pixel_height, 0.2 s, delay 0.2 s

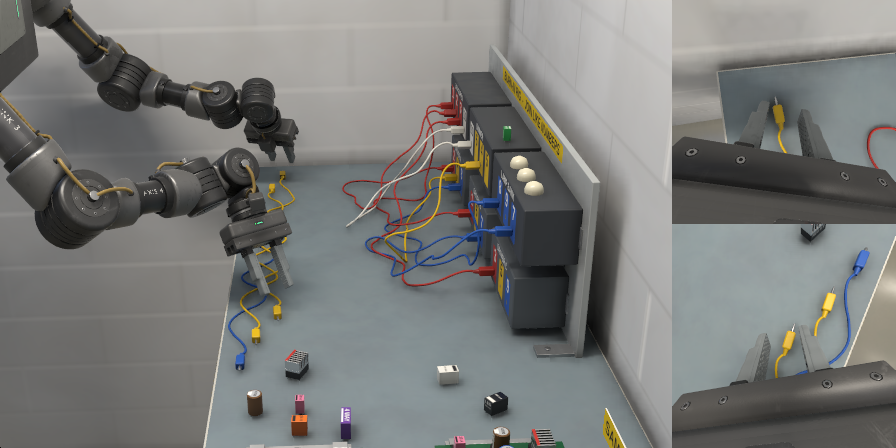R -119 754 1439, 35 80 -49, -81 0 -58, 37. L -142 754 2087, 19 82 55, 95 0 -33, 37. Base. Camera 813, -1 41 91, 100 2 0

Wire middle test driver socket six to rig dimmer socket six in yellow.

R275295036 L281164036 B500500500
